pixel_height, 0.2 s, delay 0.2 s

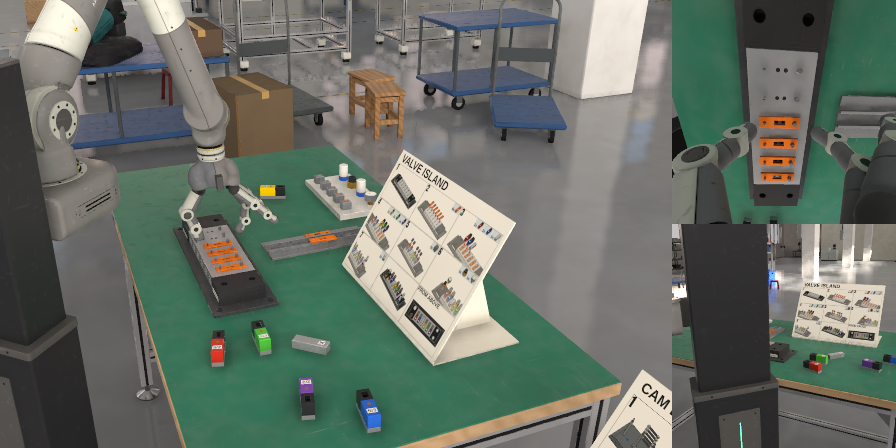R -269 726 1524, 3 100 1, 93 -3 38, 73, tips 0 -49 176, 30 122 160, 0 48 178, -30 124 157. Base. Camera 809, 0 42 91, 100 0 0

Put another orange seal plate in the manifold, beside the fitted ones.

R251214100500499499464t500520500i500503498m500480500r500501500 B500500500
